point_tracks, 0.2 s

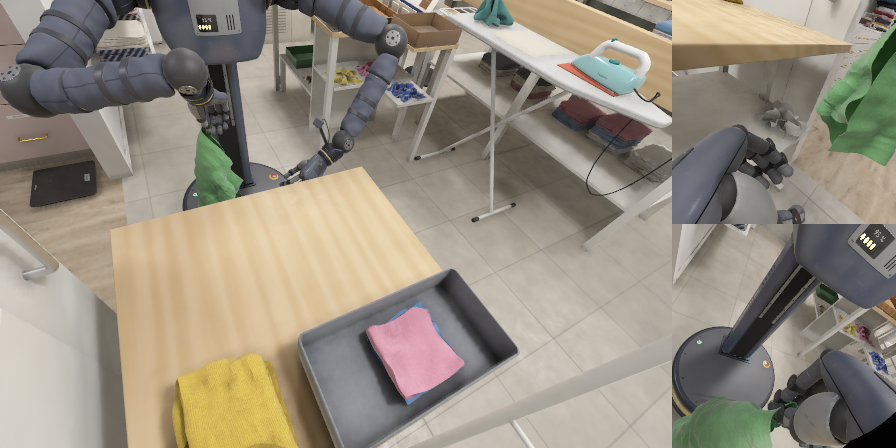R -317 -233 759, -12 62 78, -11 -78 61, 0, tips 15 50 122, 23 53 126, 4 47 125, -13 47 122, -28 49 110. L -162 -141 989, -85 26 46, 12 -75 65, 30, tips 15 -25 124, 21 -69 125, 4 -70 126, -13 -70 121, -27 -72 109. Base. Camera 1389, 12 -62 -77
0: (195.7, 81.6, 0.666)
1: (206.5, 131.5, 0.753)
2: (207.6, 126.7, 0.765)
3: (0.015, 0.050, 0.122)
4: (0.023, 0.053, 0.126)
5: (0.004, 0.047, 0.125)
6: (-0.013, 0.047, 0.122)
7: (-0.028, 0.049, 0.110)
10: (315.4, 166.4, 0.934)
11: (286.6, 174.2, 1.005)
12: (283.1, 184.4, 0.973)
13: (0.015, -0.025, 0.124)
14: (0.021, -0.069, 0.125)
15: (0.004, -0.070, 0.126)
16: (-0.013, -0.070, 0.121)
17: (-0.027, -0.072, 0.109)
base: (0.000, 0.000, 0.000)

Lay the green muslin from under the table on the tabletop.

0: (195.7, 81.6, 0.666)
1: (206.4, 131.4, 0.753)
2: (207.6, 126.6, 0.765)
3: (0.021, 0.084, 0.100)
4: (0.019, 0.027, 0.113)
5: (0.006, 0.035, 0.118)
7: (-0.028, 0.050, 0.110)
10: (313.9, 168.0, 0.929)
11: (285.0, 175.3, 1.000)
12: (281.4, 185.7, 0.967)
13: (0.015, -0.024, 0.124)
